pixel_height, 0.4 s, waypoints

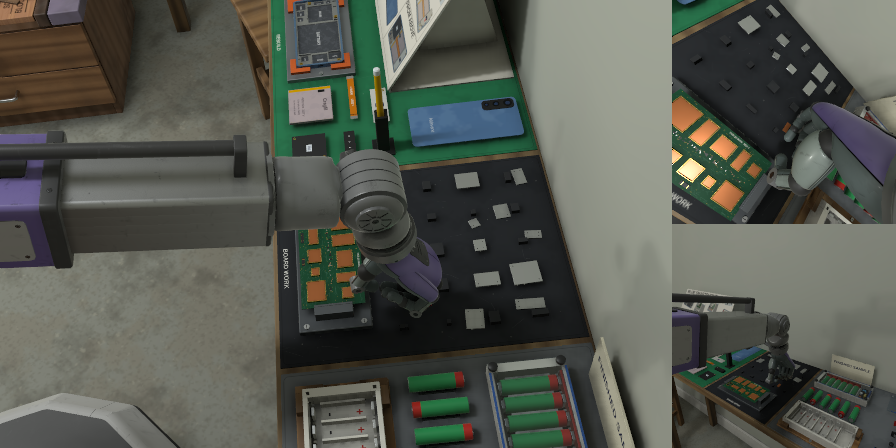R -30 876 528, -47 88 -6, 87 47 13, 8, tips 17 28 104, 18 65 105, 6 36 87, -8 31 78, -18 32 70. Base. Camera 908, -8 81 59, 99 10 0

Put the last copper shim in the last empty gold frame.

R401294028465482461496t500503500i500499500m501500500r499500500l500500501 B500500500
